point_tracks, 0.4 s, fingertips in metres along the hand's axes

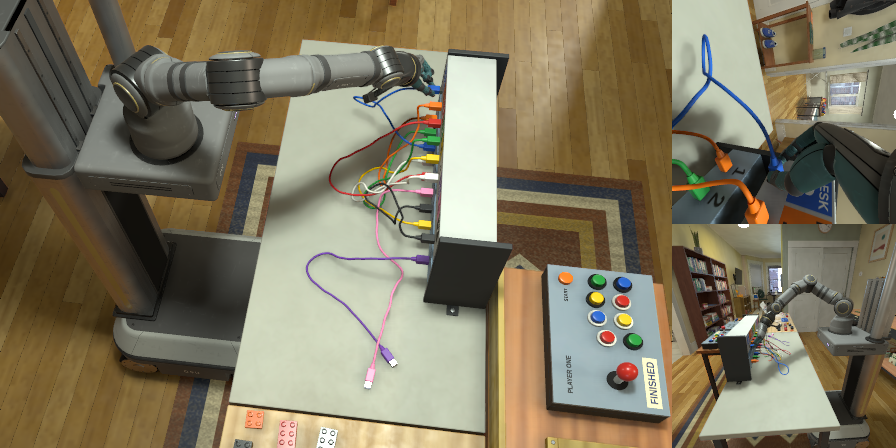R 202 -288 1440, 60 47 65, 12 -85 52, 3, tips 13 29 104, 14 50 105, 6 37 53. Base. Camera 1262, 0 -52 -86
0: (399.9, 51.1, 1.363)
1: (430.1, 91.1, 1.435)
2: (430.5, 83.1, 1.446)
3 thumb: (0.013, 0.029, 0.104)
4 index: (0.014, 0.050, 0.105)
5 middle: (0.006, 0.037, 0.053)
base: (0.000, 0.000, 0.000)

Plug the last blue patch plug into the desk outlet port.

0: (404.6, 53.7, 1.358)
1: (435.4, 91.3, 1.433)
2: (435.1, 84.1, 1.443)
3 thumb: (0.016, 0.062, 0.087)
4 index: (0.019, 0.020, 0.088)
